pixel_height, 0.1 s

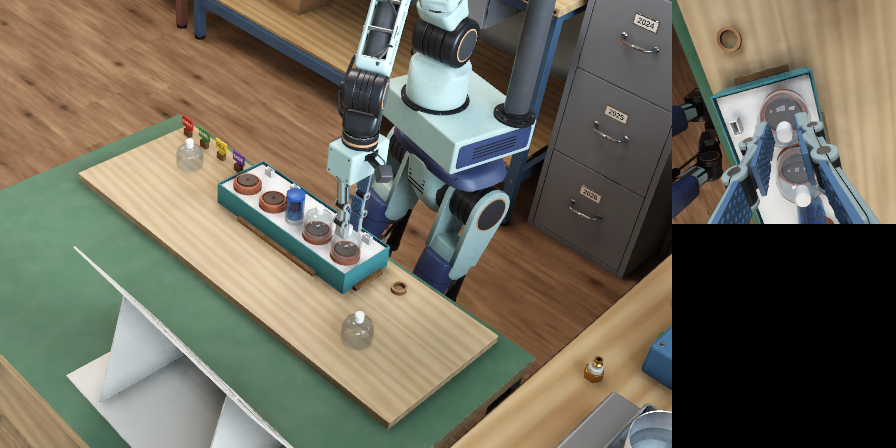R 119 1089 1342, 0 100 -1, -70 -1 -72, 24. Base. Camera 1230, 5 63 77, 100 -9 0

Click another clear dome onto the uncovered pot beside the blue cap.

R349219147500500500500 B500500500
